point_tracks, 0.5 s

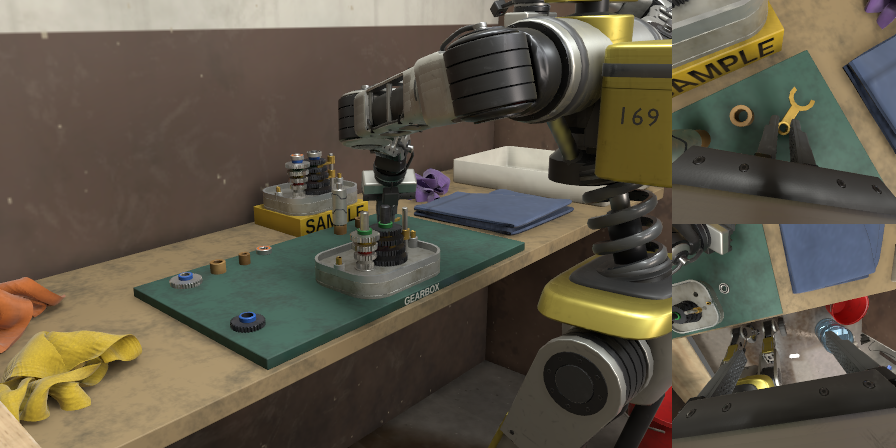R 366 -276 1213, 3 96 28, 72 -22 66, 110. L 111 -16 1418, 0 69 72, 100 -4 5, 16. Base. Camera 1228, -3 -96 -28
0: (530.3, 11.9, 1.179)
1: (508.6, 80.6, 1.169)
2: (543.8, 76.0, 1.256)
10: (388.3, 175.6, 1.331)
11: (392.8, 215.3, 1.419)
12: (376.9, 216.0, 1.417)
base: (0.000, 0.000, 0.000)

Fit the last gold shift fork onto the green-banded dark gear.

10: (388.3, 170.5, 1.328)
11: (389.2, 210.8, 1.415)
12: (380.3, 211.2, 1.414)
